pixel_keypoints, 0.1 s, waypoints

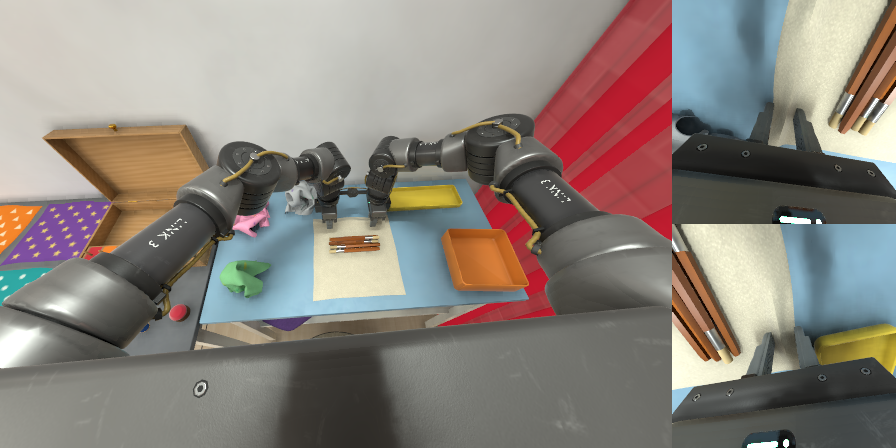R 131 -17 815, 0 54 84, -6 -84 54, 29. L -24 -9 810, 0 55 84, 6 84 -55, 29. Base. Head -5 57. Camera 688, 0 -54 -84

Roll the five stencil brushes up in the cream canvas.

R540460505536499507534487500 L492464503493502507492489499 B500500500 E501500
